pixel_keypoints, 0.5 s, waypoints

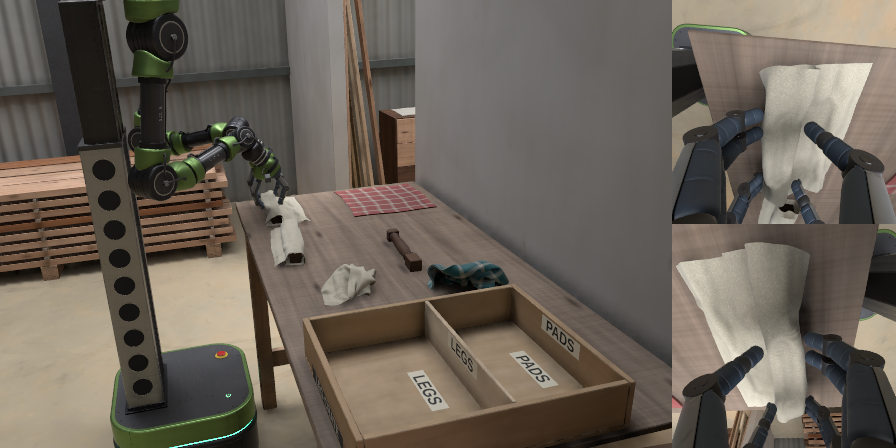R -214 -73 2038, 6 89 45, -97 16 -17, 45, tips 0 -31 145, 12 30 147, -12 31 147. L -240 -110 2142, 11 96 26, 97 -16 19, 44, tips 0 31 146, 12 -30 147, -12 -30 147. Base. Camera 685, -4 -94 -35

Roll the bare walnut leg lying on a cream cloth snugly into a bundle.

R436414502446464502424465499t500499500i500500500m500500500 L431399502438451500423451500t500500500i500500500m500500500 B500500500
